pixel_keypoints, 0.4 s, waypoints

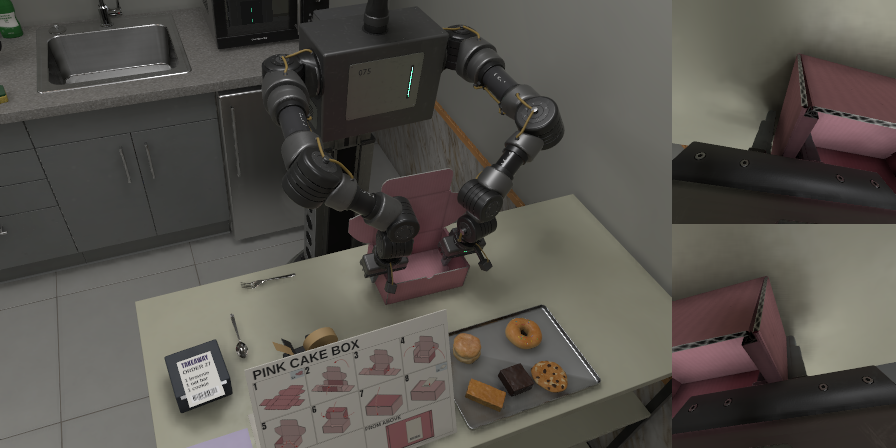R 109 142 1508, -13 47 87, -95 19 -25, 9. L 318 100 1560, -13 48 87, -95 19 -25, 24. Base. Camera 1194, 5 -70 -71

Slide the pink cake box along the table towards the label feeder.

R549551500542577500536579501 L630480467613528460625524459
